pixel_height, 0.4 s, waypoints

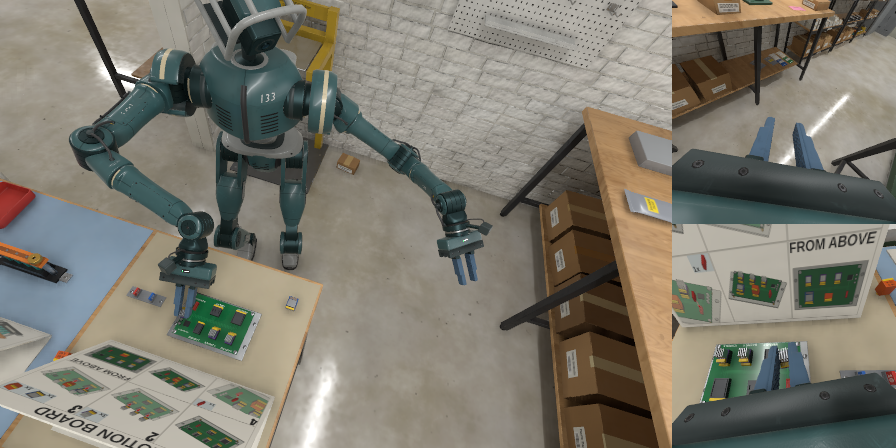R -258 806 256, -12 67 -73, -99 -5 12, 13. L 457 767 363, 31 55 -78, -93 -1 -38, 27. Base. Camera 888, 11 83 55, 99 -13 0

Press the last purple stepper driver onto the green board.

R193320073484516499487 L467277121
